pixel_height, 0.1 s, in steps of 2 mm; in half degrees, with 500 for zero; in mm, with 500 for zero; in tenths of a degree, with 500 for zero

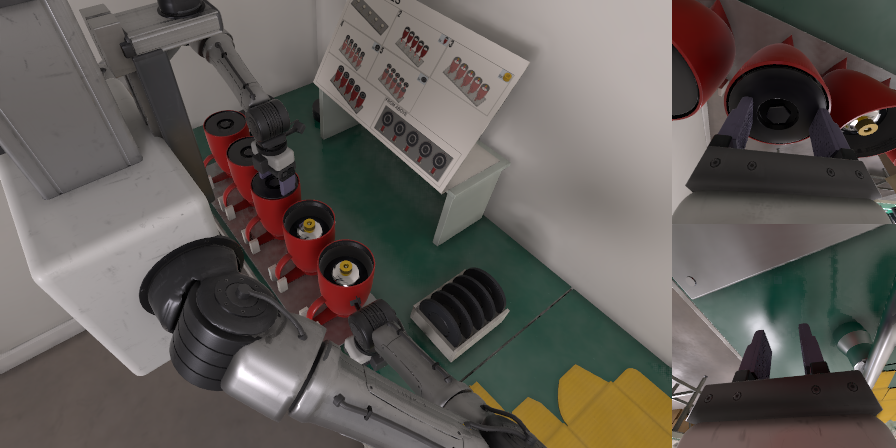R 73 890 341, 0 100 0, 88 0 47, 36. L -142 717 722, 0 100 -1, 71 -1 -71, 71. Base. Camera 1691, 0 78 63, 100 0 0

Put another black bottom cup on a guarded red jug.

R367357401 L275179485502552501499 B500500500
